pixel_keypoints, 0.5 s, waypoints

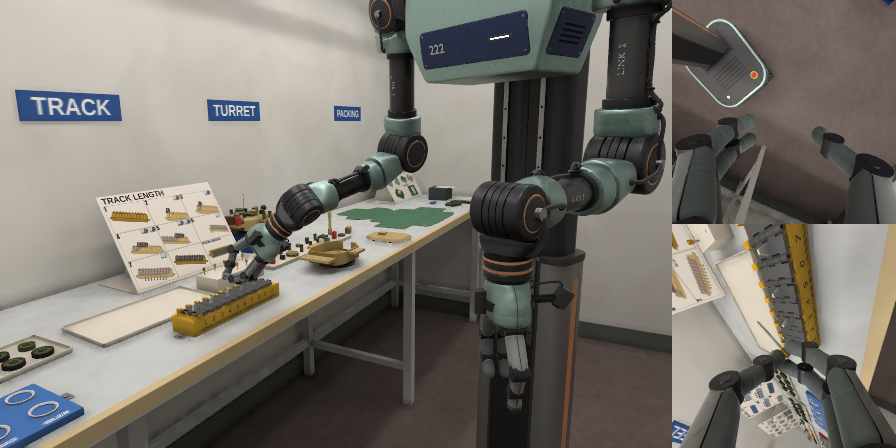R -240 114 1082, -71 66 24, 53 73 -43, 0, tips 0 -8 144, 12 9 147, -12 3 144. L 227 211 639, 6 97 22, -6 22 -97, 62, tips 0 40 146, 12 -39 147, -12 -39 147. Base. Camera 441, -3 -98 -20

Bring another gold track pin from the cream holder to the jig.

R436564461392614443399623453t500506497i500492497m500499499 L668608499676759503660711496t500500500i500501500m500500500 B500500500
